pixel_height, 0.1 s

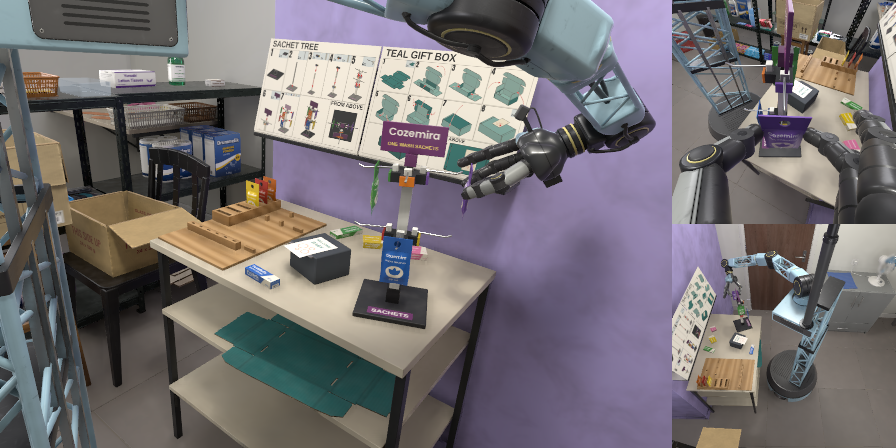R 294 246 865, -80 57 21, 25 -1 97, 52, tips 0 -40 176, 30 98 175, 0 36 178, -30 102 174. Base. Camera 552, 3 37 93, 100 -7 0

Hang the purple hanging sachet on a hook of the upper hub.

R464183307499499499485t500506499i500500500m500492498r500506495 B500500500
